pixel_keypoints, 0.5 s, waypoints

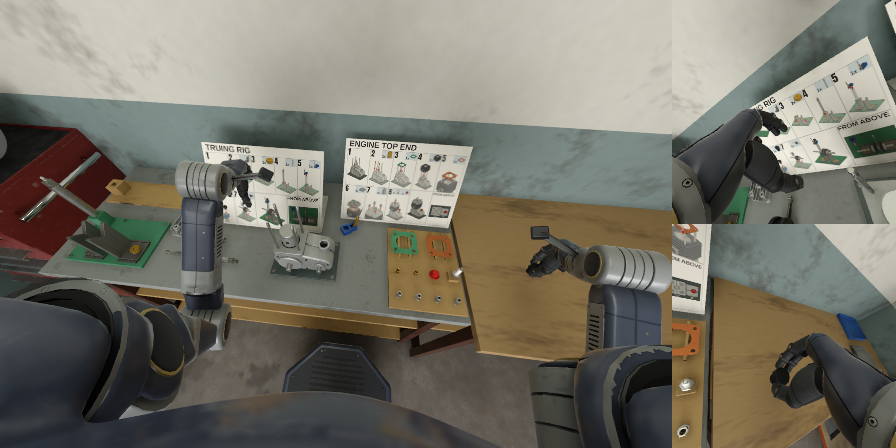R 509 110 567, 0 57 82, 69 -60 41, 21, tips 15 27 124, 24 63 125, 6 64 125, -10 43 56, -22 42 51. L -250 -97 634, -4 40 91, 18 90 -39, 76, tips 15 -2 125, 24 -91 126, 6 -94 125, -10 -40 66, -21 -39 60. Base. Camera 730, 0 -57 -82

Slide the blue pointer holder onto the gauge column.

R741528500697568505700558495t500515496i499494498m500491496r500500500l501499501 L442388568452448557448418548t500491500i500509500m500511500r499500500l500500501 B500500500
